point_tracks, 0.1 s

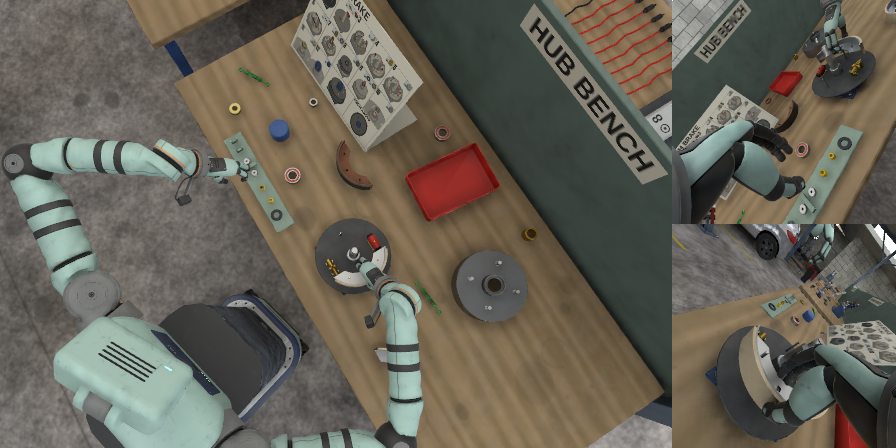R 82 136 1140, 1 19 98, -52 -84 17, 32, tips 12 16 104, 19 61 105, 5 61 105. L -256 -113 1085, 0 19 98, -96 27 -5, 30, tips 13 -18 104, 20 -61 105, 5 -61 105. Base. Camera 1235, 0 -19 -98
0: (369.3, 271.0, 1.022)
1: (371.5, 283.3, 1.135)
2: (361.1, 266.2, 1.144)
3: (0.012, 0.016, 0.104)
4: (0.019, 0.061, 0.105)
5: (0.005, 0.061, 0.105)
10: (219.9, 161.9, 0.968)
11: (222.8, 180.3, 1.084)
12: (242.3, 174.9, 1.087)
13: (0.013, -0.018, 0.104)
14: (0.020, -0.061, 0.105)
15: (0.005, -0.061, 0.105)
base: (0.000, 0.000, 0.000)

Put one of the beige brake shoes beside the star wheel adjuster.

0: (368.8, 271.9, 1.030)
1: (369.6, 281.0, 1.145)
2: (362.2, 268.8, 1.151)
3: (0.014, 0.034, 0.100)
4: (0.019, 0.053, 0.104)
5: (0.005, 0.053, 0.103)
10: (219.9, 162.0, 0.967)
11: (222.8, 180.4, 1.084)
12: (242.3, 175.0, 1.086)
